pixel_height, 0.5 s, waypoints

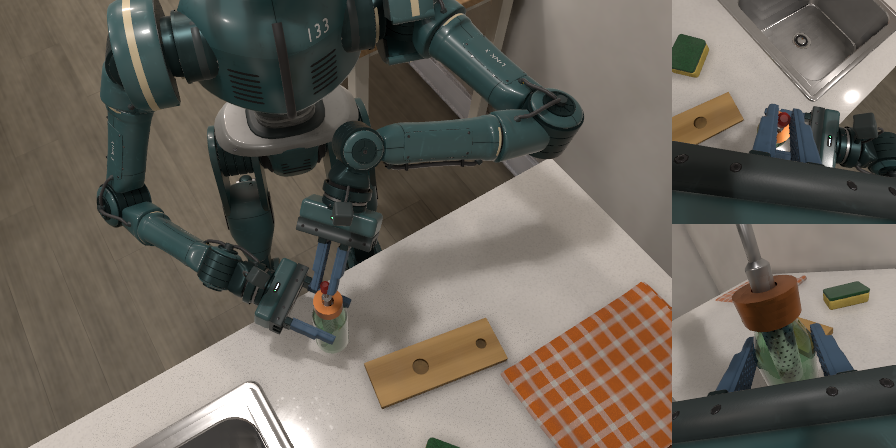R -40 945 396, 91 18 -38, -38 0 -92, 58. L -50 825 402, -25 72 -65, -94 -1 35, 14. Base. Camera 1041, -4 85 52, 100 4 0

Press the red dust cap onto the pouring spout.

R335318096500500500526 L324282216500500500527 B500500500
